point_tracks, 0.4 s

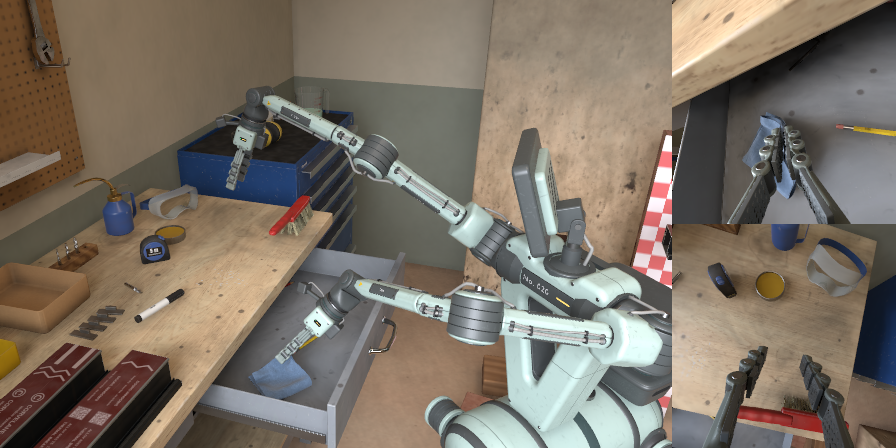R -269 -123 1603, -33 80 50, 26 -43 86, 50. L -117 299 1358, -66 68 32, 29 -17 94, 4. Camera 926, 0 -90 -44
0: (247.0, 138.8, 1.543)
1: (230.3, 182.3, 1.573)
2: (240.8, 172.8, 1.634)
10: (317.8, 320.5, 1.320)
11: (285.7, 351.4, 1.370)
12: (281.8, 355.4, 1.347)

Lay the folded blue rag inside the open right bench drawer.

0: (246.9, 138.8, 1.543)
1: (230.3, 182.4, 1.573)
2: (240.8, 172.8, 1.633)
10: (319.6, 322.5, 1.344)
11: (288.1, 353.2, 1.394)
12: (284.2, 357.2, 1.369)
